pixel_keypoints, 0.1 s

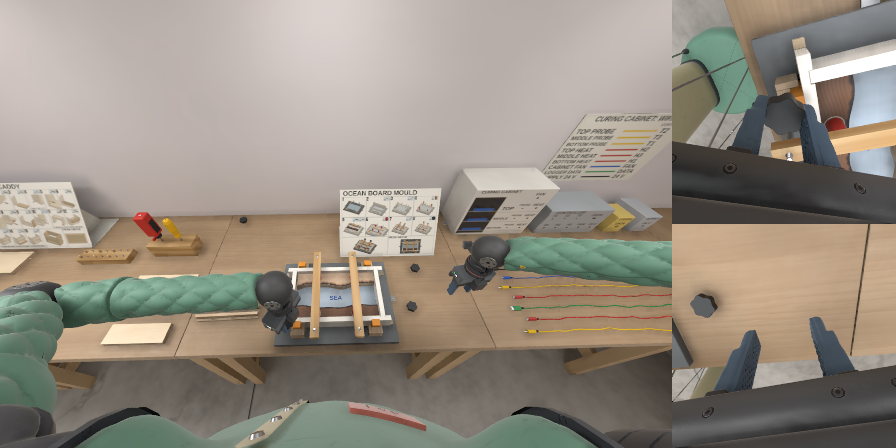R 411 218 747, 0 69 72, 99 -11 11, 50. L -148 302 687, 0 70 72, 43 -64 63, 32. Base. Head 0 46. Camera 831, 0 -69 -72

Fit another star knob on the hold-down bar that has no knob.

R637567499612598499631594499 L464622481472638480465657488 B500500500 E500499
